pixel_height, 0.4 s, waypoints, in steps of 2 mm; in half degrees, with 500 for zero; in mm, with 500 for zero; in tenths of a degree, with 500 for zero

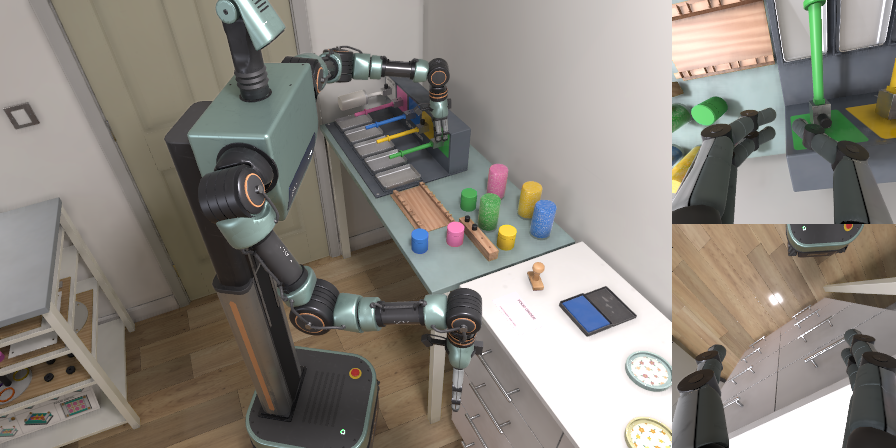R 172 1046 621, 0 100 0, 22 0 98, 126, tips 0 -75 146, 12 74 147, -12 74 147. L 259 950 1482, 5 100 1, -12 0 99, 18, tips 0 18 145, 12 -17 146, -12 -17 146. Base. Camera 1976, -7 66 74, 99 10 0

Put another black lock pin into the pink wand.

R456374465500500500500t500500500i500500500m500500500 L449169492498489503502t500501500i500499500m500499500 B500500500
